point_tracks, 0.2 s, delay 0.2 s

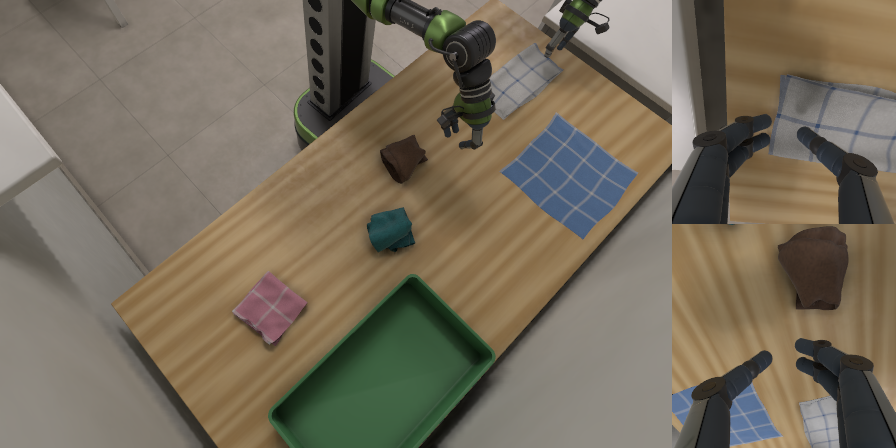R 288 -206 968, 0 33 94, -52 -81 28, 25, tips 0 -21 145, 12 20 147, -12 20 146. L 612 -496 1151, -1 34 94, -70 67 -25, 28, tips 0 23 146, 12 -22 147, -12 -22 147. Base. Camera 1750, 1 -33 -94
0: (473.2, 105.4, 0.855)
1: (462.6, 143.0, 0.962)
2: (451.2, 128.9, 0.974)
3: (0.000, -0.021, 0.145)
4: (0.012, 0.020, 0.147)
5: (-0.012, 0.020, 0.146)
10: (576.9, 11.2, 1.039)
11: (548.0, 51.5, 1.145)
12: (557.6, 41.9, 1.157)
13: (0.000, 0.023, 0.146)
14: (0.012, -0.022, 0.147)
15: (-0.012, -0.022, 0.147)
base: (0.000, 0.000, 0.000)

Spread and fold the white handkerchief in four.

0: (465.3, 107.4, 0.851)
1: (455.3, 145.0, 0.958)
2: (444.3, 130.6, 0.971)
4: (0.012, 0.021, 0.147)
5: (-0.012, 0.021, 0.146)
10: (571.2, 19.2, 1.063)
11: (542.9, 57.5, 1.170)
12: (553.0, 48.4, 1.182)
15: (-0.012, -0.022, 0.146)
